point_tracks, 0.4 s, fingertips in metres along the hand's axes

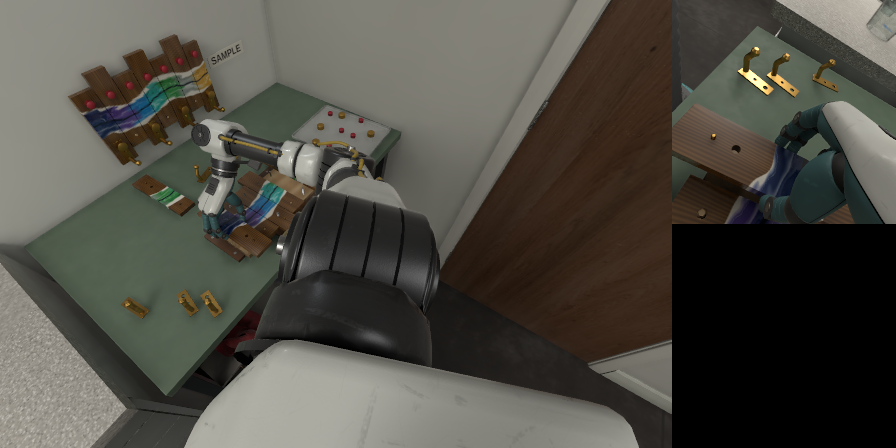R -269 6 756, 14 68 72, -59 64 -49, 49, tips 14 12 124, 23 76 126, 6 76 125, -10 43 56, -22 42 51. Base. Head -79 54. Camera 685, 0 -59 -81
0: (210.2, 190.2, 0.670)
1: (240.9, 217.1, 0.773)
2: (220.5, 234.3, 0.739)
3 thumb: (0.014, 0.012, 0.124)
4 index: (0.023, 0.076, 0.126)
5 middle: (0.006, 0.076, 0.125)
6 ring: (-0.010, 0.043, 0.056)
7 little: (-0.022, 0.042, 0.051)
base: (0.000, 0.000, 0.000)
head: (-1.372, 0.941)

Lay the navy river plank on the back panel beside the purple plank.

0: (210.4, 190.6, 0.672)
1: (238.8, 219.1, 0.771)
2: (223.0, 232.7, 0.744)
3 thumb: (0.016, 0.031, 0.122)
4 index: (0.023, 0.067, 0.124)
5 middle: (0.006, 0.067, 0.123)
6 ring: (-0.011, 0.042, 0.056)
head: (-1.369, 0.941)
